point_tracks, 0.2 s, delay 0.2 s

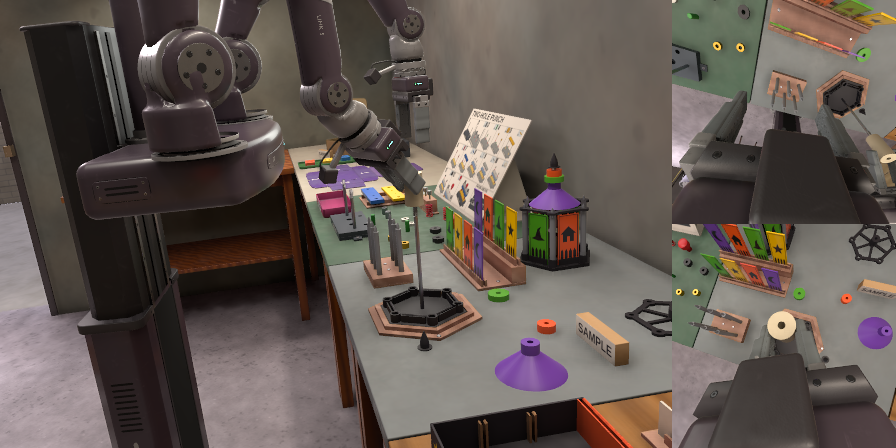R 125 -71 1013, 63 57 53, 54 17 -82, 31. L 166 -191 1257, 10 96 27, 24 24 -94, 94. Base. Camera 475, -11 -96 -27
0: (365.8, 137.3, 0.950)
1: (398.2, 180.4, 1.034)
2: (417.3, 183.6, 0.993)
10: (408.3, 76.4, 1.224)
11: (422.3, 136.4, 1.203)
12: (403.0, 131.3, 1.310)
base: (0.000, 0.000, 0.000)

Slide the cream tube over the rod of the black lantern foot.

0: (366.8, 152.0, 0.956)
1: (400.0, 193.9, 1.038)
2: (416.8, 197.2, 1.001)
10: (408.1, 76.3, 1.224)
11: (422.1, 136.4, 1.203)
12: (402.8, 131.2, 1.310)
